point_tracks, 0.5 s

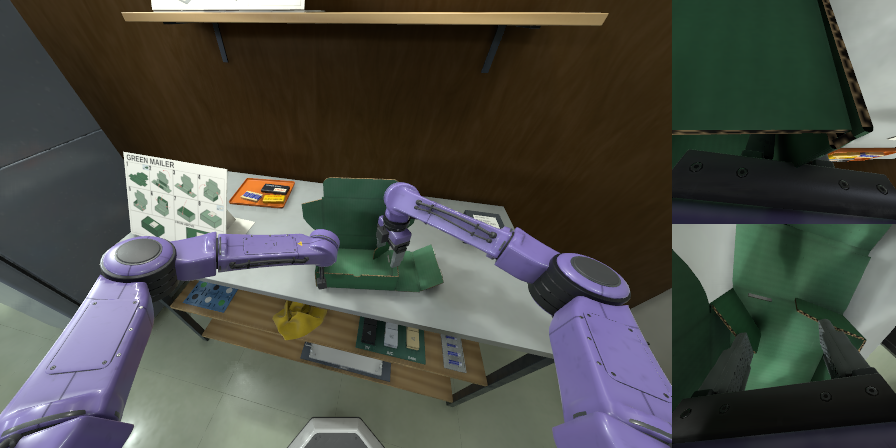R 161 89 692, 1 72 69, 36 64 -67, 73. L -54 105 752, -10 22 97, -99 -16 -6, 21. Base. Head 0 44. Camera 623, 0 -72 -69
0: (393.9, 224.0, 0.609)
1: (379.7, 241.3, 0.724)
2: (395.5, 263.4, 0.661)
10: (319.9, 250.7, 0.635)
11: (312.8, 253.3, 0.751)
12: (324.9, 255.1, 0.753)
base: (0.000, 0.000, 0.000)
head: (0.002, 0.767)

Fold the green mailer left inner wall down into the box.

0: (392.6, 226.8, 0.619)
1: (378.6, 244.2, 0.733)
2: (394.4, 266.1, 0.668)
10: (319.2, 251.0, 0.638)
11: (312.3, 252.3, 0.754)
12: (323.6, 254.2, 0.757)
